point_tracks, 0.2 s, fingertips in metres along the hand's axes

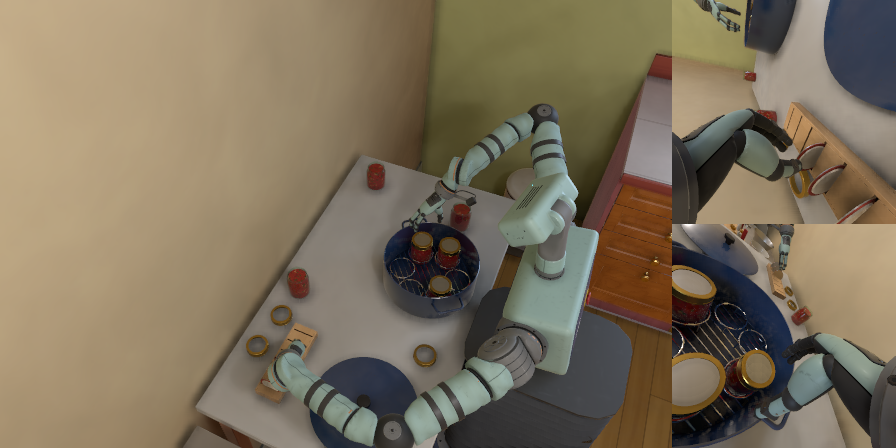R 279 1 1769, 4 64 76, -93 30 -21, 71, tips 12 -3 105, 18 81 105, 4 80 105. L -130 362 1569, -40 40 82, -46 69 -56, 21, tips 12 -22 104, 18 -56 105, 4 -56 105. Base. Camera 2345, -4 -65 -76
0: (429.9, 196.5, 1.677)
1: (439.7, 218.7, 1.778)
2: (413.1, 227.6, 1.760)
3 thumb: (0.012, -0.003, 0.105)
4 index: (0.018, 0.081, 0.105)
5 middle: (0.004, 0.080, 0.105)
10: (302.4, 346.5, 1.470)
11: (283.1, 362.9, 1.557)
12: (290.8, 350.4, 1.580)
13 thumb: (0.012, -0.022, 0.104)
14 index: (0.018, -0.056, 0.105)
15 middle: (0.004, -0.056, 0.105)
base: (0.000, 0.000, 0.000)

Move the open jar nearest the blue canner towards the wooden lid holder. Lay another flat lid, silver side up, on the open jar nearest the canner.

0: (440.6, 185.0, 1.703)
1: (451.0, 206.9, 1.805)
2: (422.2, 216.9, 1.784)
3 thumb: (0.013, -0.010, 0.104)
4 index: (0.018, 0.088, 0.105)
5 middle: (0.004, 0.089, 0.105)
10: (302.6, 346.1, 1.470)
11: (283.2, 362.7, 1.557)
12: (291.0, 350.0, 1.581)
13 thumb: (0.013, -0.022, 0.104)
14 index: (0.017, -0.056, 0.105)
15 middle: (0.004, -0.056, 0.106)
